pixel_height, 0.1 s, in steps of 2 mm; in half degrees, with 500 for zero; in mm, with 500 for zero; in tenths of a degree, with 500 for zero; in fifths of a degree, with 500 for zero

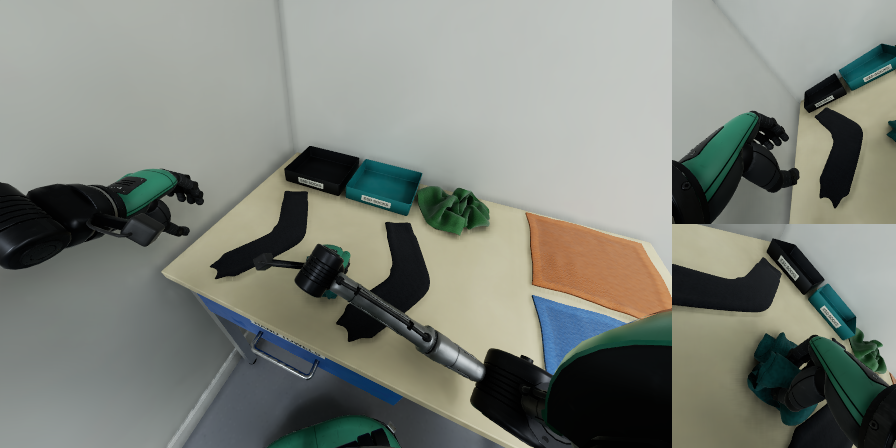R -16 506 320, 1 100 1, 14 -1 99, 16, tips 16 26 125, 21 57 126, 4 57 125, -13 51 123, -27 53 110. L -259 304 323, 3 92 38, -12 38 -92, 46, tips 15 -16 124, 21 -77 125, 4 -77 125, -12 -77 122, -27 -79 109. Base. Head -15 40. Camera 1331, 2 71 71, 100 -2 0

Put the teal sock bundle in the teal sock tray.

R323276415500500500485t499503499i500499499m500499500r500498499l500500500 L188213513500500500501t500500501i500499500m500500500r500500500l500500500 B500500500
